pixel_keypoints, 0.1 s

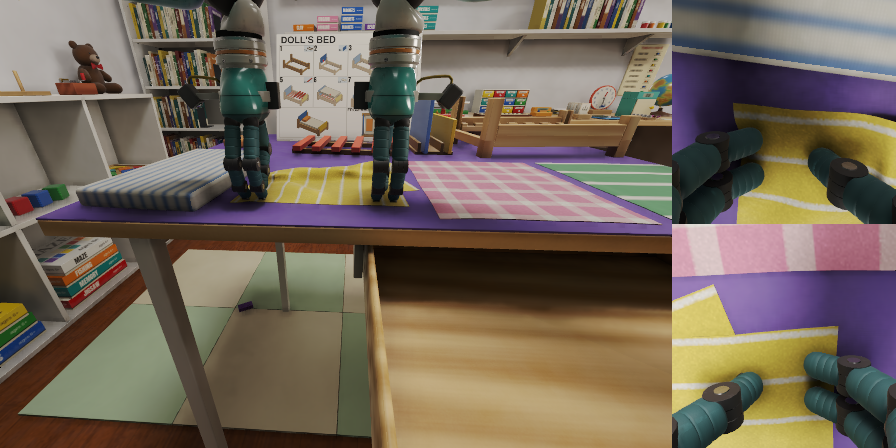R 68 -54 395, 0 90 43, -6 43 -90, 24, tips 0 -21 146, 12 20 147, -12 20 147. L -114 -58 405, 0 91 43, 5 -42 90, 26, tips 0 23 146, 12 -21 147, -12 -19 147. Base. Head 3 26. Camera 921, 0 -90 -43

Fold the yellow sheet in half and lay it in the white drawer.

R554307505545441492548452513t500505500i500495500m500495500 L410309506425438492417449515t500494500i500505500m500505500 B500500500 E499500
